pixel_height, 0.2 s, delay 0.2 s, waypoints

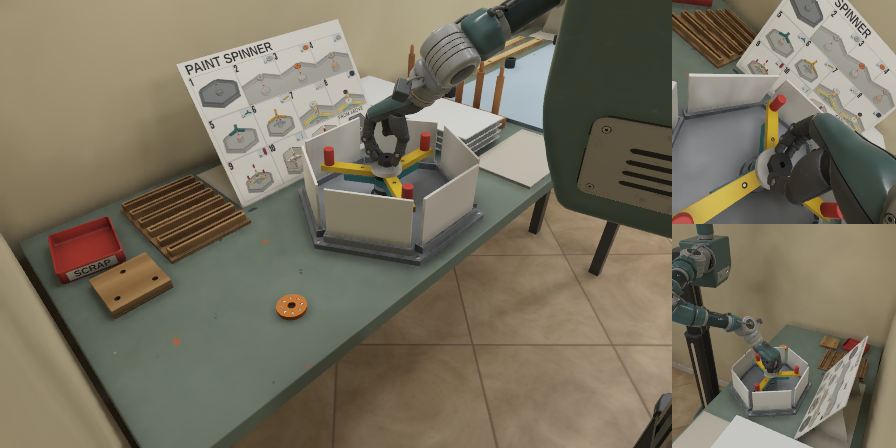R 74 426 773, 0 100 -2, -76 1 65, 26, tips 17 26 124, 24 66 124, 6 68 125, -9 41 57, -21 41 52. Base. Camera 529, -3 60 80, 100 5 0

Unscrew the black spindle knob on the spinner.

R385153104501463501486t498524492i499491497m500489496r500500500l500500500 B501500500
